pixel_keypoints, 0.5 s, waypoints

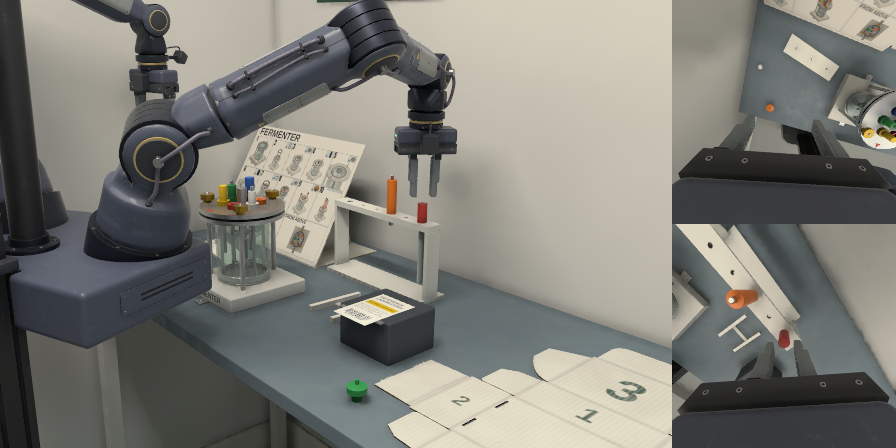R 168 -65 1360, -1 96 27, 99 -2 11, 27. L -399 -220 1568, 0 96 28, 80 17 -58, 82. Base. Camera 1290, 0 -96 -27

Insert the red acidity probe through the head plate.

R587390509573480509596480508 B500500500
